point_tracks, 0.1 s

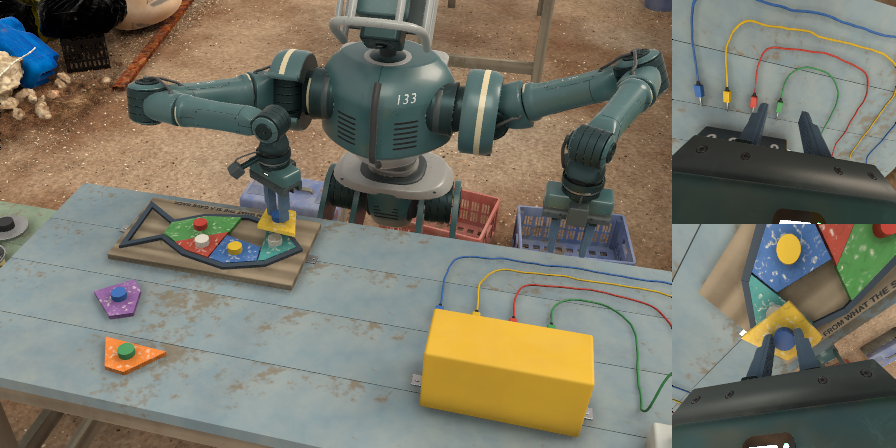R -122 -24 1532, 1 81 59, -70 -41 58, 28. L 415 41 1310, 0 80 60, 96 16 -22, 44. Base. Camera 980, -1 -80 -59
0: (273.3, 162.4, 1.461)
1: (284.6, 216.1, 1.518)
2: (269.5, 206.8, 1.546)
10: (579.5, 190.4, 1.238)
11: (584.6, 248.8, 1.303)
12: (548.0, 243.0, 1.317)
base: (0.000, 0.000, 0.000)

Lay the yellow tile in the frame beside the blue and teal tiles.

0: (247.7, 160.7, 1.479)
1: (254.9, 211.4, 1.543)
2: (249.9, 207.1, 1.556)
10: (579.3, 190.5, 1.239)
11: (584.5, 248.8, 1.303)
12: (547.9, 243.0, 1.317)
